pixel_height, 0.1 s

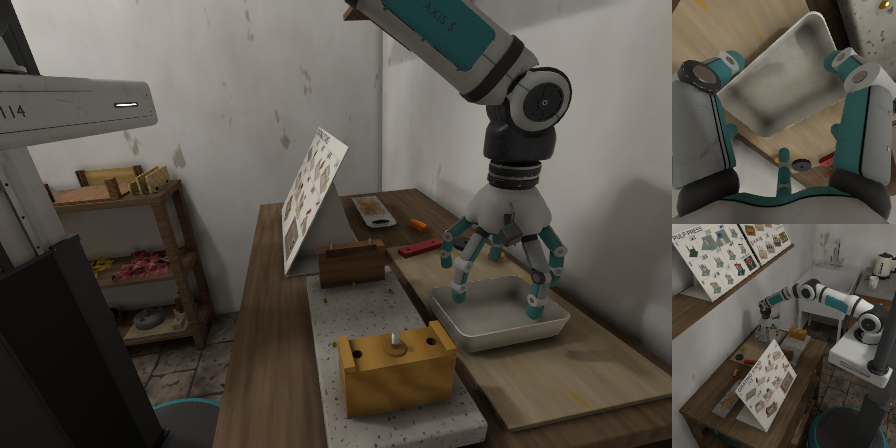R 230 274 394, 1 100 1, -18 0 98, 137, tips 0 -77 146, 73 -23 146, 45 62 146, -45 62 146, -73 -23 146. Base. Camera 361, -2 40 92, 100 6 0

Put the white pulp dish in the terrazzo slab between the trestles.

R494280083500500500501i500500500m500500500r500500500l500500500
